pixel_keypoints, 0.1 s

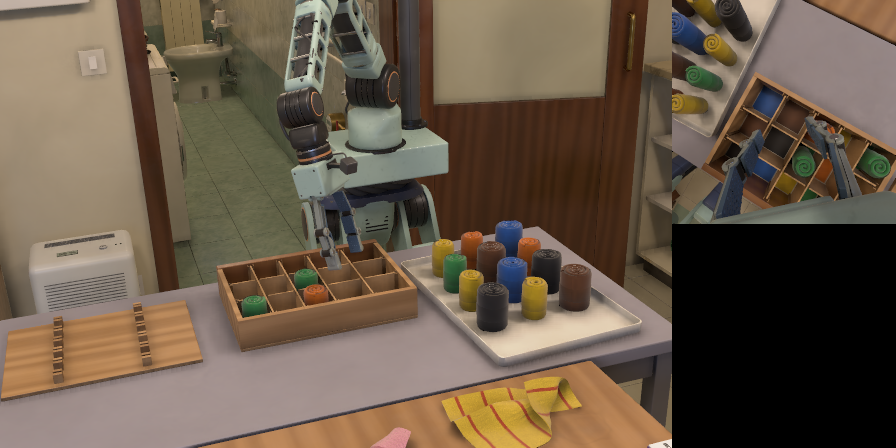R 15 51 1612, 28 93 26, -48 37 -80, 74. Base. Camera 801, -5 -92 -39

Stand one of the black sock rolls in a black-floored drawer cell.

R519452488544527491522556490 B500500500
